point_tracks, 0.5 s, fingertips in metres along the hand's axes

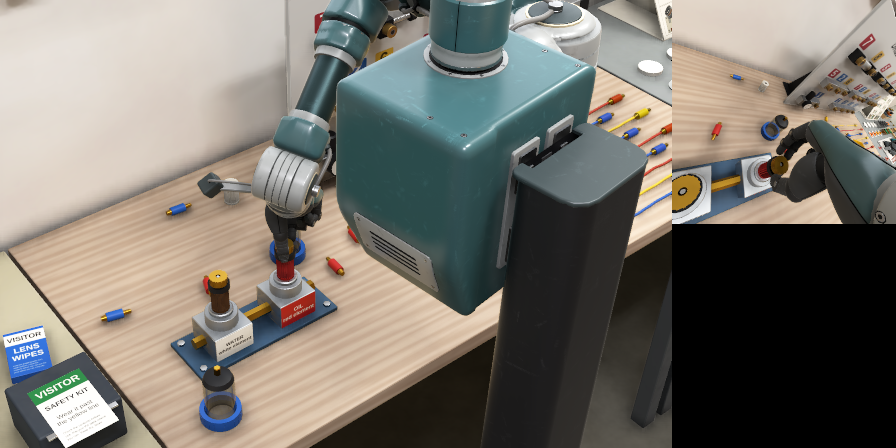R -76 29 1544, 0 78 63, 4 -63 78, 29, tips 15 25 124, 24 69 125, 6 69 125, -10 40 66, -22 39 60. Base. Camera 1136, 1 -78 -63
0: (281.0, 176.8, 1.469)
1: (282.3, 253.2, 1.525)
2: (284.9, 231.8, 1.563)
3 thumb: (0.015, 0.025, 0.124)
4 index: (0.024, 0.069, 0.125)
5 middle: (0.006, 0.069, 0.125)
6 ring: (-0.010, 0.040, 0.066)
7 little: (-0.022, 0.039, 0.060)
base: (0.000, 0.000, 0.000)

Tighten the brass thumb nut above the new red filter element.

0: (280.6, 177.4, 1.469)
1: (279.7, 247.0, 1.537)
2: (286.5, 238.6, 1.552)
3 thumb: (0.020, 0.068, 0.104)
4 index: (0.021, 0.045, 0.117)
5 middle: (0.005, 0.046, 0.115)
6 ring: (-0.010, 0.040, 0.063)
7 little: (-0.021, 0.040, 0.057)
